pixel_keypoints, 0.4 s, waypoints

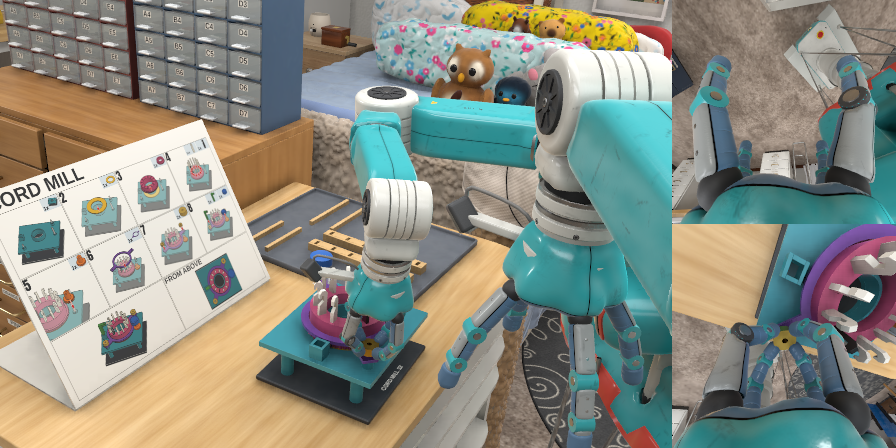R 44 155 920, -12 81 58, 78 -29 56, 19, tips 0 -15 123, 17 0 123, 0 17 123, -16 0 122. L 159 115 545, -5 90 44, -9 -45 89, 126, tips 0 73 123, 73 0 123, 0 -73 123, -73 0 123. Base. Camera 1380, 5 -90 -44

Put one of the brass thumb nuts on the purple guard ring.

R548572501525673516542680489t500511494i482498490m501486494r514498494 L735513501675640500742821501 B500500500
